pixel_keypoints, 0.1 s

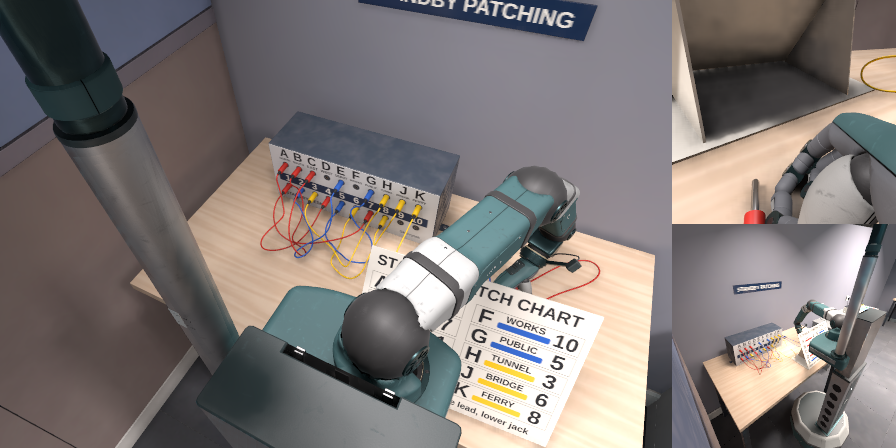R 415 218 1062, 10 95 31, -99 12 -6, 0, tips 17 40 106, 19 51 108, 6 44 69. Base. Camera 963, -5 -65 -76

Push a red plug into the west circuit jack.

R681575489683644489674645490t500502499i501498499m500500500
